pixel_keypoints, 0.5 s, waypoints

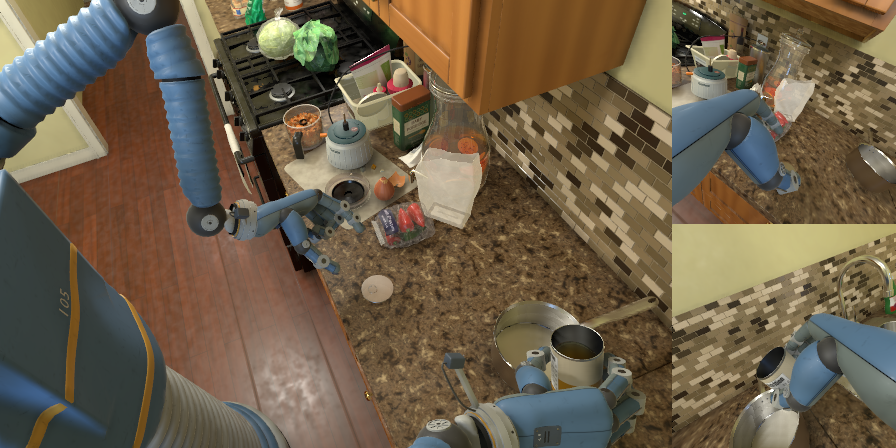R 415 238 805, 52 -25 82, 85 8 -52, 72, tips 25 24 198, 37 121 200, 7 123 199, -21 122 194. L 19 47 1082, 77 62 16, -46 71 -53, 66, tips 26 -12 198, 27 -138 200, 11 -70 120, -18 -64 106. Camera 1914, -13 -65 -75

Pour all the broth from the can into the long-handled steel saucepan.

R735766494720701490770716497t505539492i500477496m500491499r501496500 L467481500499550500515509500t500500500m500500500r500499500
